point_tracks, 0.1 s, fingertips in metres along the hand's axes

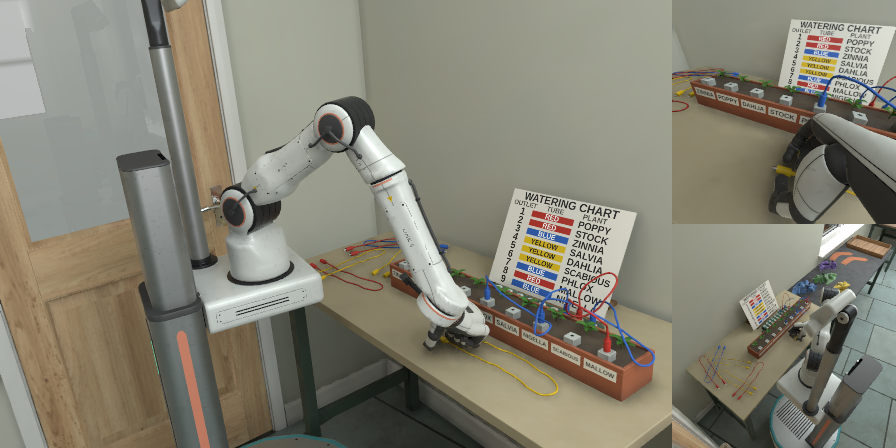R 264 292 1404, -19 72 67, 80 -28 53, 10, tips 24 44 155, 25 89 157, 9 62 105, -14 57 94, -30 55 84. Base. Camera 1558, -10 -94 -33
0: (457.0, 310.4, 1.324)
1: (436.7, 342.5, 1.396)
2: (445.2, 337.8, 1.412)
3 thumb: (0.024, 0.044, 0.155)
4 index: (0.025, 0.089, 0.157)
5 middle: (0.009, 0.062, 0.105)
6 ring: (-0.014, 0.057, 0.094)
7 little: (-0.030, 0.055, 0.084)
base: (0.000, 0.000, 0.000)

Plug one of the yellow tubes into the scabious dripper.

0: (457.0, 311.5, 1.325)
1: (436.9, 343.0, 1.398)
2: (444.1, 339.2, 1.411)
3 thumb: (0.024, 0.047, 0.155)
4 index: (0.025, 0.084, 0.157)
